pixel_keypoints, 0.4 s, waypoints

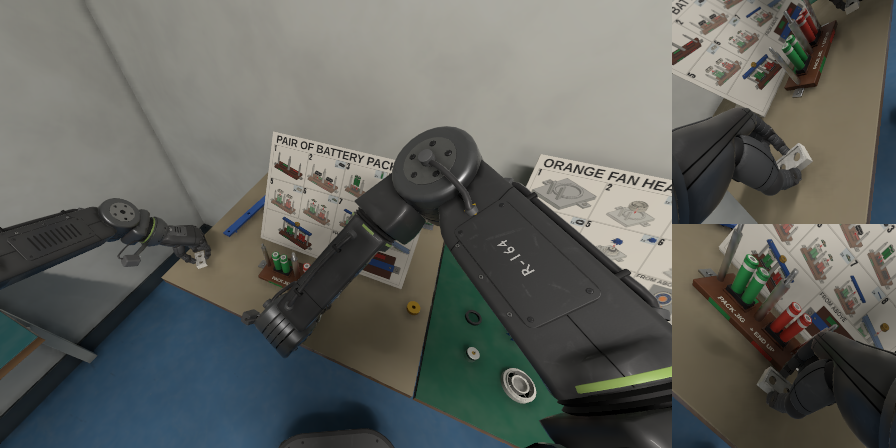R -57 196 582, 0 68 74, 30 -70 65, 8, tips 13 25 104, 13 54 105, 6 37 57, -8 34 51, -17 33 47. L -347 87 670, 0 67 74, -89 34 -31, 9, tips 13 -24 104, 13 -54 105, 6 -37 57, -8 -33 51, -18 -33 46. Base. Camera 600, 0 -68 -74

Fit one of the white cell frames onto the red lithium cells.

R464517490467575496472565487t501513496i502487496m500500497r500500498l500500498 L339437420356496435366494427t501487496i502513496m500500498r500499498l500499498 B500500500
